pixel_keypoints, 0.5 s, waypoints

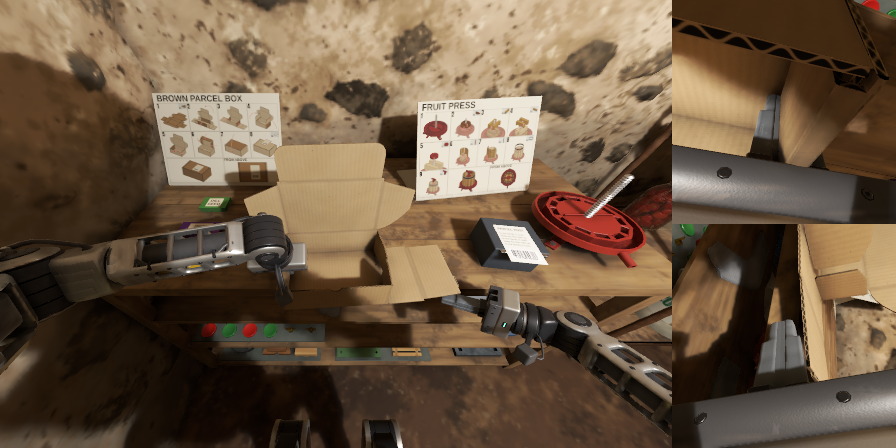R 257 172 517, -86 -14 50, -22 -77 -60, 0. L -118 110 541, -3 42 91, -100 5 -6, 9. Base. Head 0 45. Camera 1282, 0 -71 -71

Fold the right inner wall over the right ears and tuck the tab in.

R686581357612581399611569394 L442549522447570517456569517 B500500500
